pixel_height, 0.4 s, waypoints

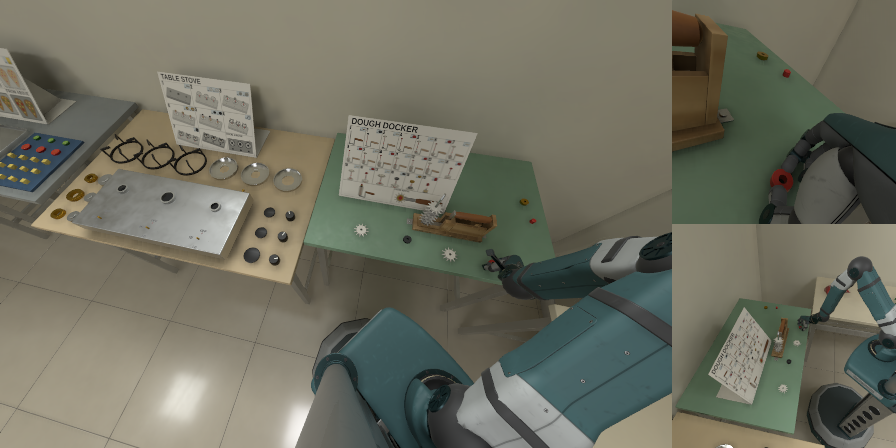R 545 762 246, -11 95 31, 94 0 34, 8, tips 18 30 106, 18 62 108, 6 44 67. Base. Head 50 62. Camera 763, 0 88 47, 100 0 0

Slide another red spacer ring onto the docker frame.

R478241092500479500497t500501499i500496498m500500498 B500500500
